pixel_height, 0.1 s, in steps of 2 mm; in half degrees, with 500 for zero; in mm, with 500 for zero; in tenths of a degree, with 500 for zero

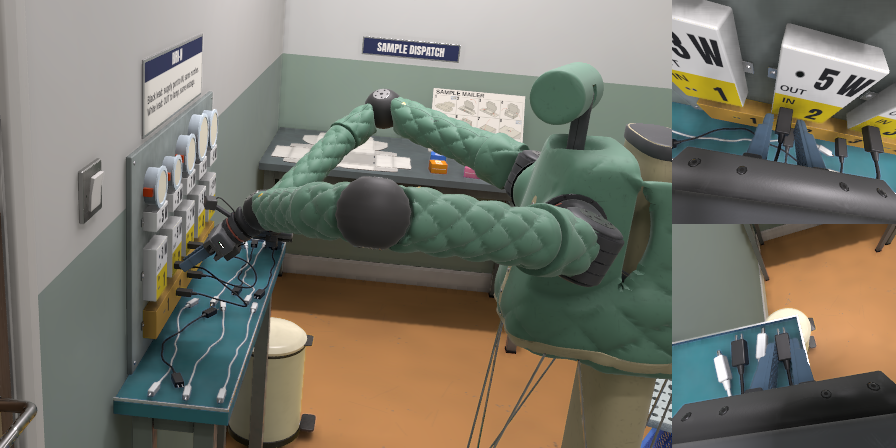R -110 825 2151, 4 71 70, 100 0 -5, 17. L -268 676 1611, -76 65 3, 5 1 100, 28. Base. Camera 1591, 3 33 94, 100 -8 0

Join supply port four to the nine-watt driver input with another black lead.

R274243383500500500483 L188261459 B500500500
